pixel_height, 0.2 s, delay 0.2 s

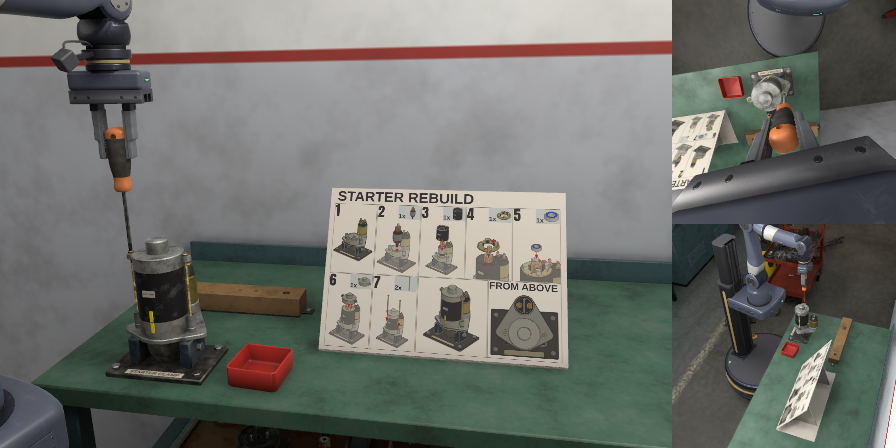R -343 126 900, -1 100 0, -100 -1 5, 31. Camera 495, -1 27 96, 100 2 0

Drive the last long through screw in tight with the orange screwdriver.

R116152364500612500491
